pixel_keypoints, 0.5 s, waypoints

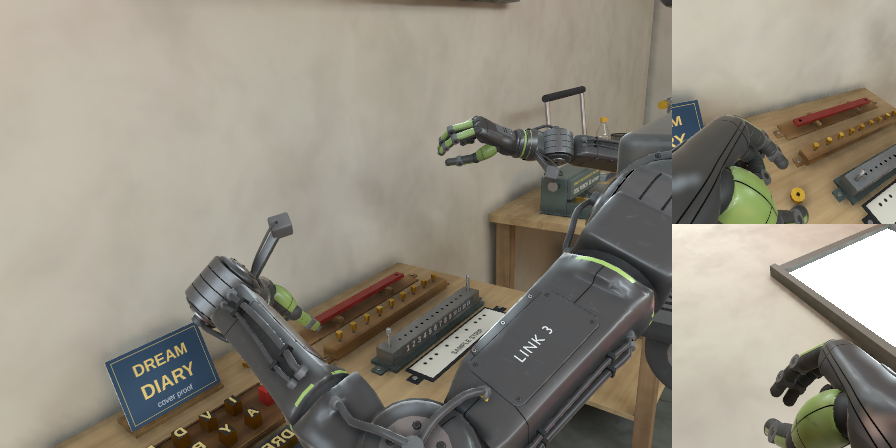R 235 -145 1069, -83 37 41, -55 -65 -52, 20, tips 15 30 124, 24 65 125, 6 64 125, -10 40 66, -21 39 60. L -50 141 771, 65 51 56, 55 20 -81, 24, tips 15 -19 124, 15 -75 125, 6 -43 75, -10 -40 66, -21 -39 60. Base. Camera 538, -8 -95 -29

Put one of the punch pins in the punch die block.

R655395568626469527610449554t500500500m500500500r500500499l501500499 L407585500475646498459630502t500501500i500500500m500500500r499500500l500500500
